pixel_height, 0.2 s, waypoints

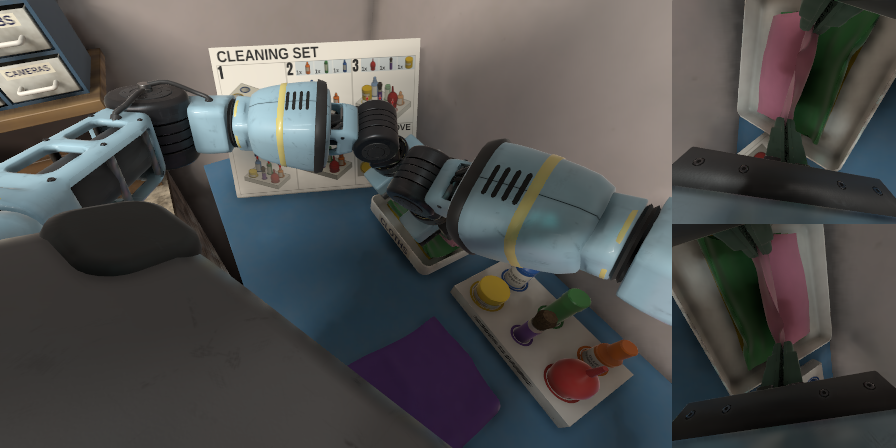R 211 443 332, 48 84 25, 75 -54 38, 2. L 160 442 437, 48 84 25, -75 54 -38, 2. Base. Head 36 52. Camera 481, 0 79 62, 100 0 0

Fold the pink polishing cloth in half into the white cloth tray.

R441234029501500498498 L406193031501500498498 B500500500 E500500
